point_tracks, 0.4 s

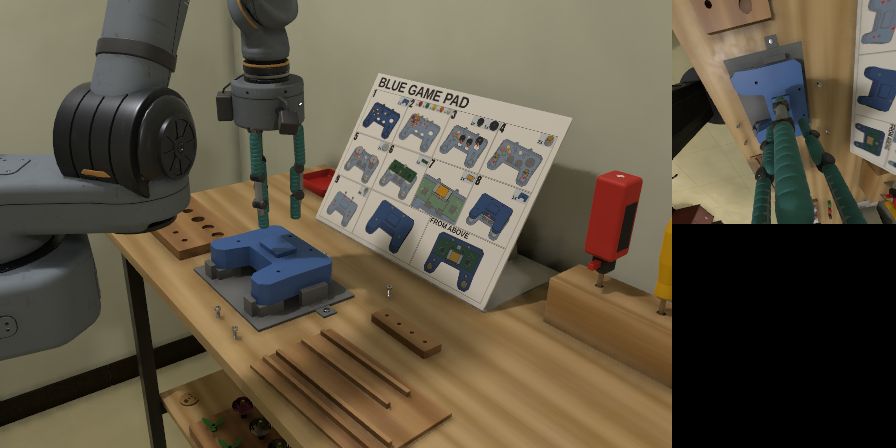R -93 -20 948, 1 91 42, 42 -39 82, 48. Base. Camera 486, 0 -91 -41
0: (269.1, 132.7, 0.898)
1: (261.8, 218.0, 0.921)
2: (284.1, 201.5, 0.976)
base: (0.000, 0.000, 0.000)

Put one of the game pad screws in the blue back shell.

0: (269.1, 132.9, 0.898)
1: (261.7, 218.2, 0.921)
2: (284.1, 201.8, 0.976)
base: (0.002, -0.012, 0.022)
